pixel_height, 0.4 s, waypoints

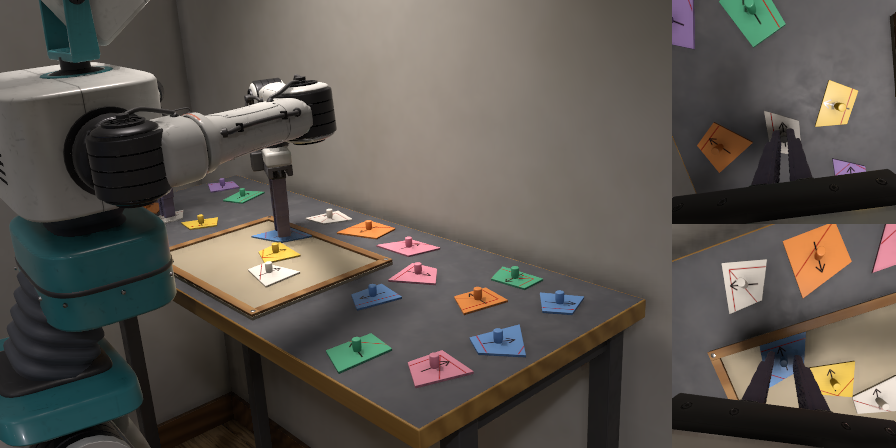R -146 490 1429, 0 100 0, 22 0 -98, 32. L -413 495 1617, 0 100 0, 55 0 -83, 11. Base. Camera 515, -3 33 95, 100 8 0

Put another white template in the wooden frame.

R286215049 L168196053500501500489 B500500500
